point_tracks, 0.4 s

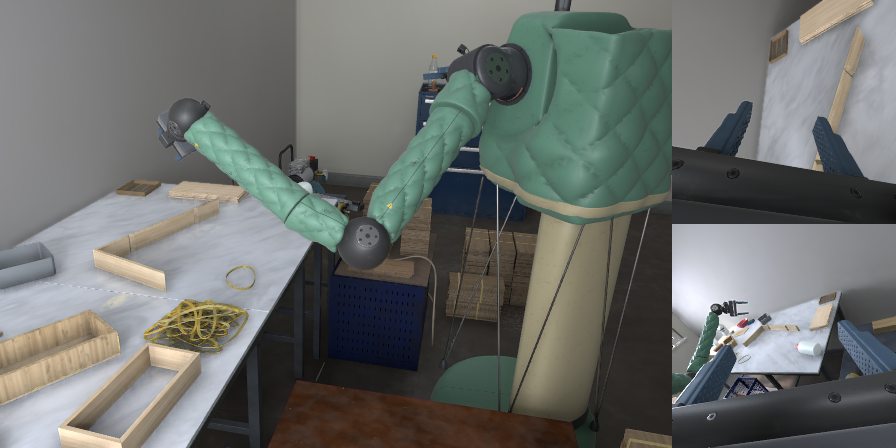R 350 -538 2017, -95 16 -26, -27 -8 96, 110. L -435 -208 1487, -44 18 88, 55 83 11, 66. Camera 1426, 3 -93 -37
0: (462.8, 69.8, 2.048)
1: (440.9, 69.3, 1.955)
2: (425.0, 75.8, 2.079)
10: (179.2, 129.0, 1.382)
11: (179.6, 157.7, 1.492)
12: (160.6, 130.2, 1.483)

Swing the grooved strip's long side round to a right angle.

0: (462.8, 69.8, 2.048)
1: (441.0, 69.2, 1.955)
2: (425.1, 75.7, 2.079)
10: (159.0, 148.2, 1.353)
11: (165.9, 178.4, 1.460)
12: (137.7, 164.7, 1.443)
